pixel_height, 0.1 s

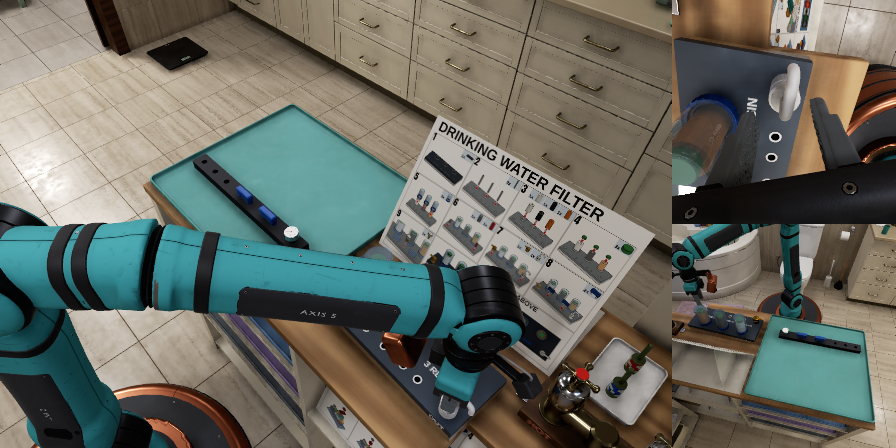R 157 732 322, 0 100 0, -47 0 -88, 43. Camera 844, -2 74 67, 100 3 0

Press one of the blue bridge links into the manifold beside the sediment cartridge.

R445371145500501500500
